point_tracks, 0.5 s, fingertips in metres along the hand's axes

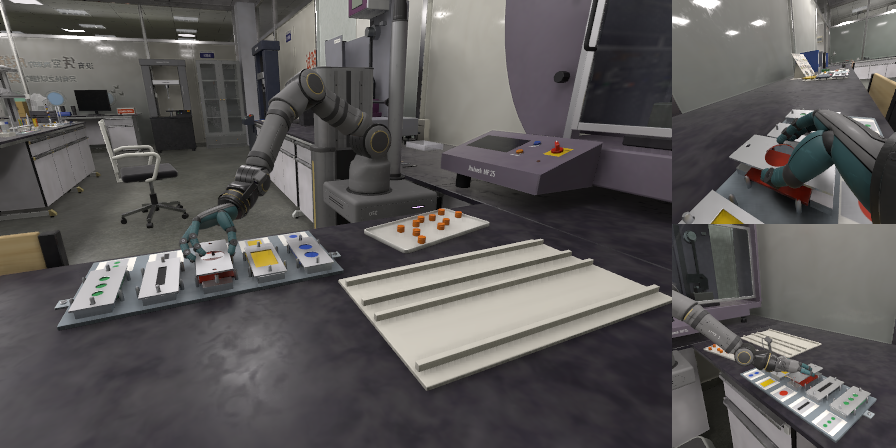R -219 50 624, 31 80 -52, -89 4 -46, 44, tips 13 10 104, 18 60 104, 3 74 106. Base. Camera 1112, -1 -94 -35
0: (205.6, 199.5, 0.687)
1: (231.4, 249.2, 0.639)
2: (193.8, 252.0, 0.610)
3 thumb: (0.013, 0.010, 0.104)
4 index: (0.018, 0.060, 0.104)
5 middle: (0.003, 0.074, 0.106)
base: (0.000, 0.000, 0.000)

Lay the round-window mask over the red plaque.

0: (207.6, 203.0, 0.691)
1: (228.8, 253.0, 0.639)
2: (200.2, 255.2, 0.617)
3 thumb: (0.012, 0.023, 0.103)
5 middle: (0.003, 0.062, 0.104)
